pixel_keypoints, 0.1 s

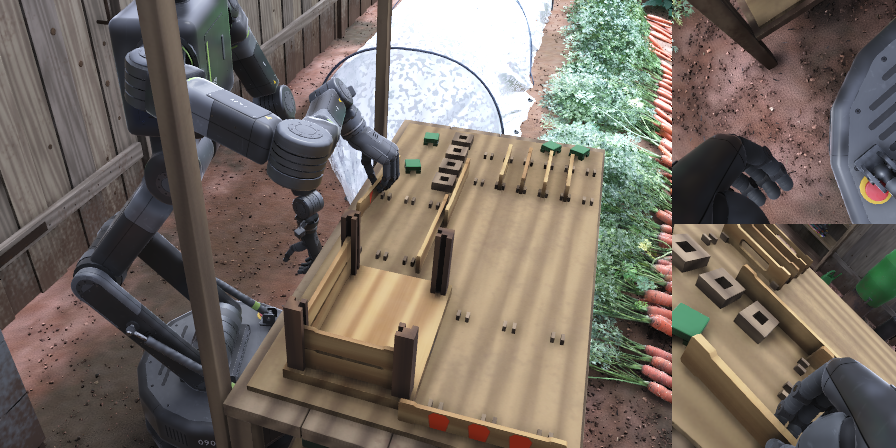R 97 -94 1454, 1 82 57, 98 11 -17, 3, tips 15 37 124, 20 57 125, 3 53 125, -12 51 121, -28 53 109. L -128 124 2024, -63 56 53, -75 -61 -25, 42, tips 15 -18 125, 21 -75 125, 4 -75 125, -12 -76 122, -27 -78 109. Base. Camera 1672, -1 -82 -57

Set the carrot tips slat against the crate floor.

R545347486539421486547422487t501511496i500494498m501495497r500500500l500500500 L482527500451550501464566499t500500499i500500500m500500500r500500500l500500500 B500500500
